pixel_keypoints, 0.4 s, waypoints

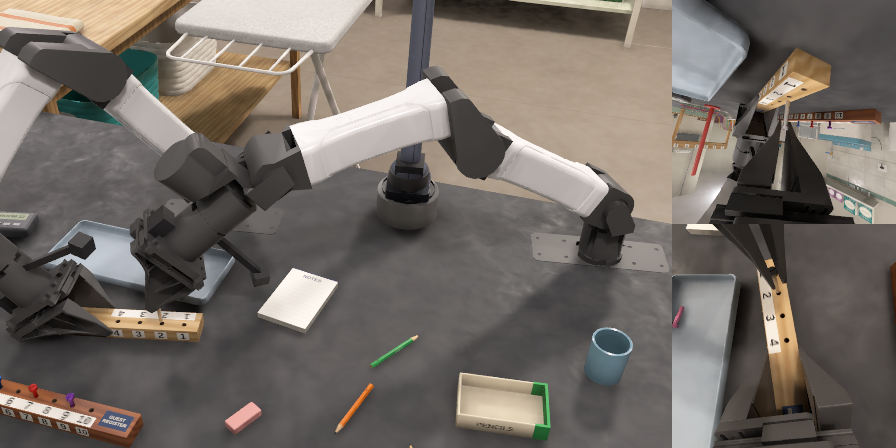R -307 128 991, 60 66 45, -7 61 -79, 34. L -236 102 955, -77 60 22, 24 59 -77, 9. Camera 719, 0 -80 -61

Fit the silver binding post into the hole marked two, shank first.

R205556500279623496268658504 L388540504321629507320613500
